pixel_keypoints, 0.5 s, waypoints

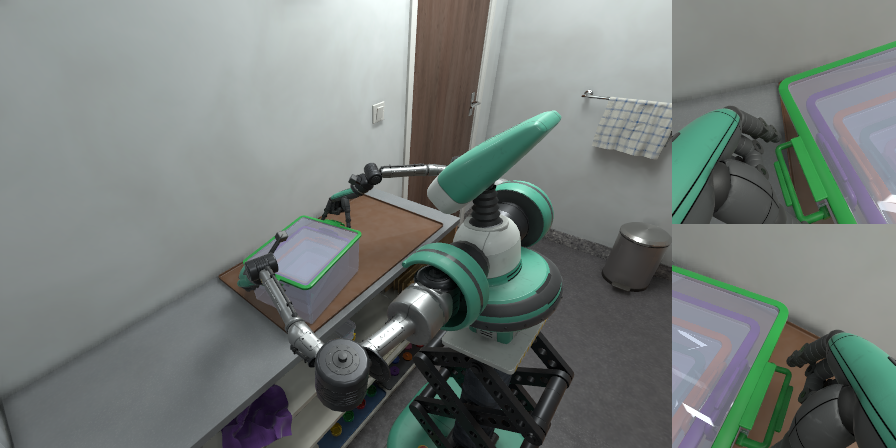R -1 -10 1339, -17 97 19, -84 -24 48, 67, tips 15 -10 124, 15 102 125, 6 44 73, -10 41 63, -22 41 56. L -202 172 1069, 28 56 78, 85 24 -48, 66, tips 15 8 124, 15 -102 125, 6 -44 70, -10 -41 61, -21 -40 55. Base. Camera 866, -6 -84 -54

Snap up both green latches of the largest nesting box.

R506446512t500500500i500501500m500500501r500500503l501499502 L407566492438602492416587493t500500500i500500500m500500504r500500504l500501504 B500501500
